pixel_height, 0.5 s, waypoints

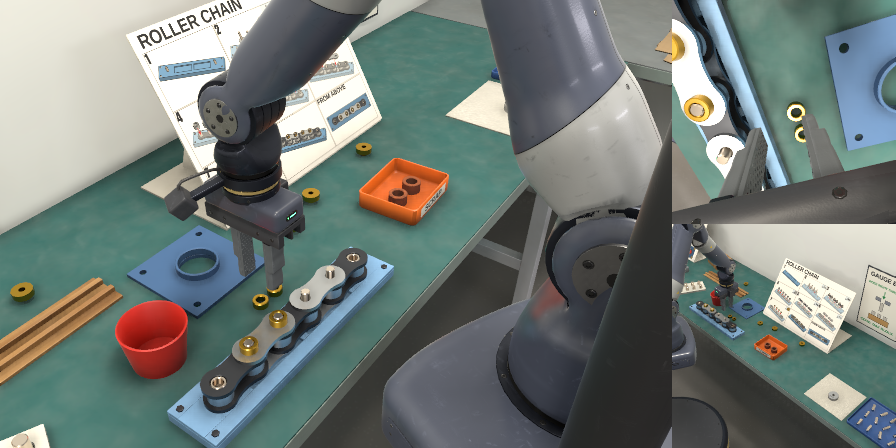R -92 524 594, 1 100 -1, -81 2 59, 34. Base. Camera 593, 0 61 80, 100 0 0

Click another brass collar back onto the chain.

R257270057501500500500 B500500500
